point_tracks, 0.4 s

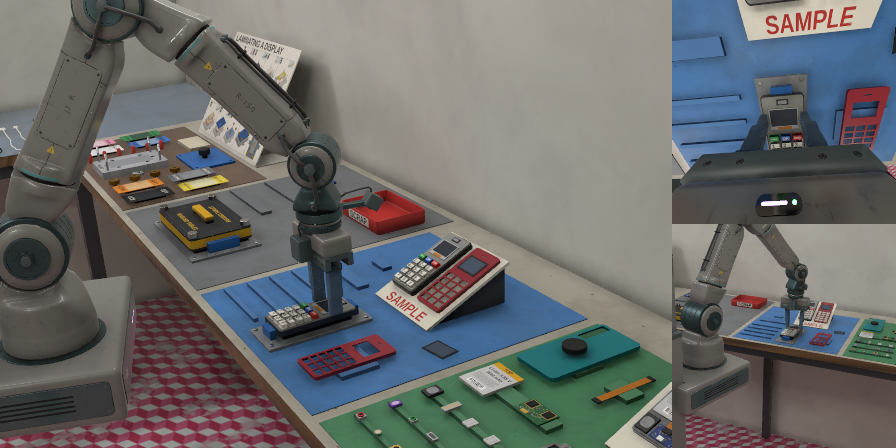R -14 116 1343, 7 93 36, 46 29 -84, 46. Base. Camera 631, -7 -93 -36
0: (319.5, 226.0, 1.299)
1: (316.3, 291.0, 1.371)
2: (335.8, 306.8, 1.315)
base: (0.000, 0.000, 0.000)

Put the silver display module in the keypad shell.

0: (313.3, 219.9, 1.291)
1: (312.2, 287.1, 1.357)
2: (327.8, 299.6, 1.312)
